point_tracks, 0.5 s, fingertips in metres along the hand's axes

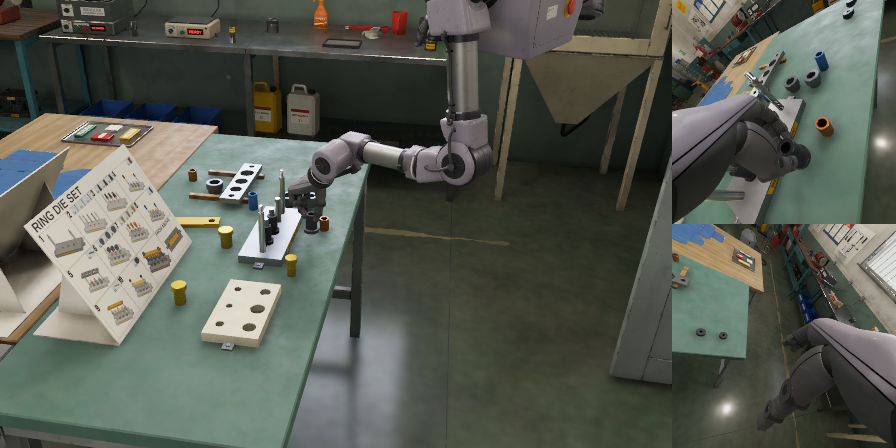R 310 -561 2051, -2 88 48, -78 -31 55, 96, tips 15 -12 123, 26 105 124, 5 106 125, -16 106 122, -40 102 103. L -64 -24 1681, -2 88 48, 60 39 -69, 21, tips 16 -28 124, 22 -66 125, 5 -63 125, -11 -40 62, -27 -38 56. Base. Camera 869, 2 -88 -48
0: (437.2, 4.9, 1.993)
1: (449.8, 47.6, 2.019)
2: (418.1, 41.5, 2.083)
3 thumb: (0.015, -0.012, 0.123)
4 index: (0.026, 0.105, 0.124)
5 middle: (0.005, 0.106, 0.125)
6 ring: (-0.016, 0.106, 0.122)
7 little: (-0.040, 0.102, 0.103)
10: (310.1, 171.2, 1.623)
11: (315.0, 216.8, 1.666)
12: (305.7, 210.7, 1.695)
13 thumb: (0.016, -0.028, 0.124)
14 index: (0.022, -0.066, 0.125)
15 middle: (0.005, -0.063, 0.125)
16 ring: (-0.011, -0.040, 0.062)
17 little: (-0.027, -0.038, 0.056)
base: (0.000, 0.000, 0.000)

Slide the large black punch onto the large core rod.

10: (283.3, 135.5, 1.630)
11: (288.0, 180.6, 1.680)
12: (280.9, 177.6, 1.695)
13 thumb: (0.018, -0.054, 0.114)
14 index: (0.021, -0.050, 0.120)
15 middle: (0.005, -0.048, 0.119)
16 ring: (-0.011, -0.041, 0.058)
17 little: (-0.027, -0.038, 0.053)
